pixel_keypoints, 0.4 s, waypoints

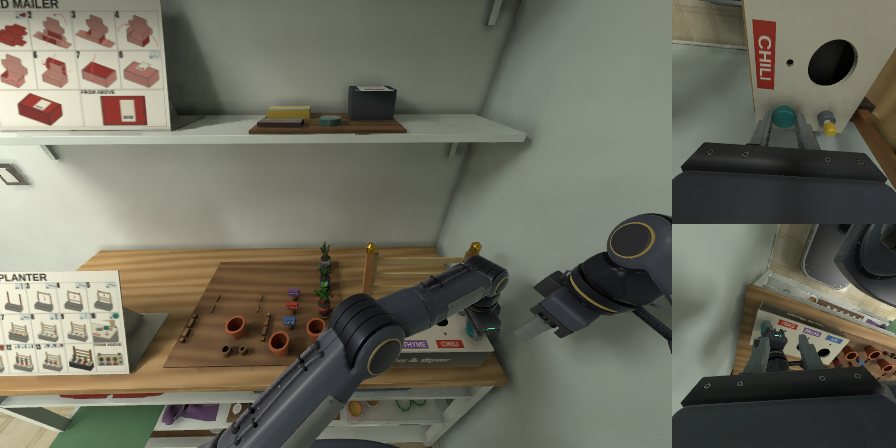R 354 186 404, -7 71 70, -90 26 -35, 41. L 374 285 609, 25 78 57, -1 -58 81, 32. Base. Camera 720, 0 -81 -59

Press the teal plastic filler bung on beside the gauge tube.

R751604499 L639620511631647503639670517
